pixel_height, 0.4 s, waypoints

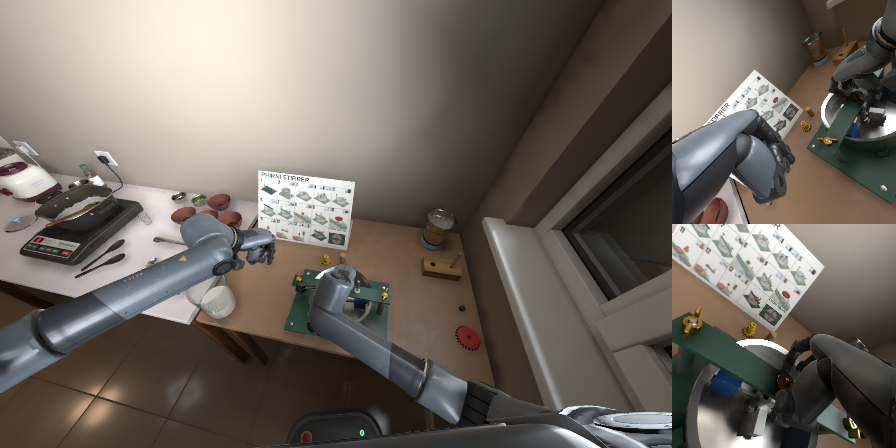R 14 664 356, 4 100 2, 29 -3 96, 14, tips 17 25 108, 26 65 109, 6 45 63, -14 43 56. L -203 550 388, 1 100 0, -59 1 -81, 0, tips 24 -44 81, 23 -47 123, 6 -43 75, -13 -40 67. Base. Head -4 46. Camera 799, 0 72 70, 100 0 0

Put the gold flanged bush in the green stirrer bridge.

R340288131499500500499t500499500i500501500m500500500r500500500 L267258249500500500501t500500500i500500500m500500500r500500500 B500500500 E496497
